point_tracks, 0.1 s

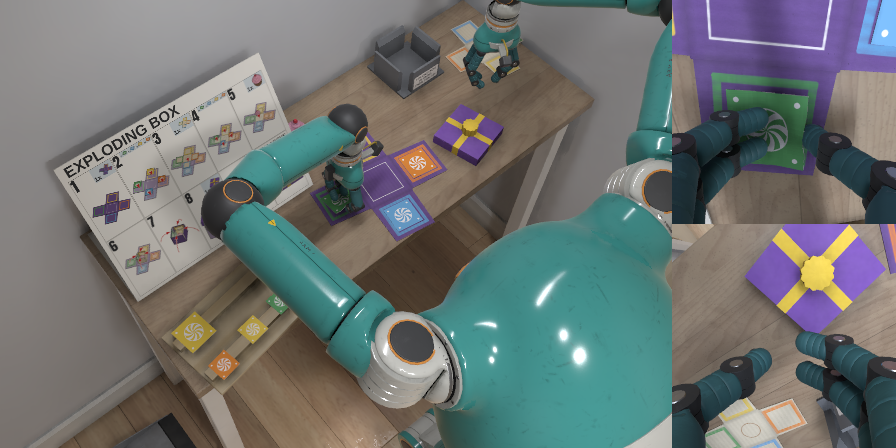R 311 -301 1488, 1 53 85, -99 13 -7, 16, tips 0 -17 145, 12 16 146, -12 16 146. L 17 -49 1458, -1 53 85, 53 73 -44, 21, tips 0 20 146, 12 -19 146, -12 -19 147. Base. Camera 2021, 0 -52 -85
0: (496.9, 32.1, 1.386)
1: (495.2, 75.2, 1.489)
2: (478.1, 77.3, 1.487)
3: (0.000, -0.017, 0.145)
4: (0.012, 0.016, 0.146)
5: (-0.012, 0.016, 0.146)
10: (344.6, 162.9, 1.356)
11: (348.9, 205.9, 1.449)
12: (337.9, 191.2, 1.467)
13: (0.000, 0.020, 0.146)
14: (0.012, -0.019, 0.146)
15: (-0.012, -0.019, 0.147)
base: (0.000, 0.000, 0.000)

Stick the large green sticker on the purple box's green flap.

0: (497.0, 32.1, 1.386)
1: (495.4, 75.2, 1.489)
2: (478.1, 77.3, 1.487)
3: (0.000, -0.018, 0.146)
4: (0.012, 0.016, 0.147)
5: (-0.012, 0.015, 0.147)
10: (344.1, 162.1, 1.357)
11: (348.1, 205.3, 1.450)
12: (337.7, 190.2, 1.469)
14: (0.012, -0.018, 0.146)
15: (-0.012, -0.018, 0.147)
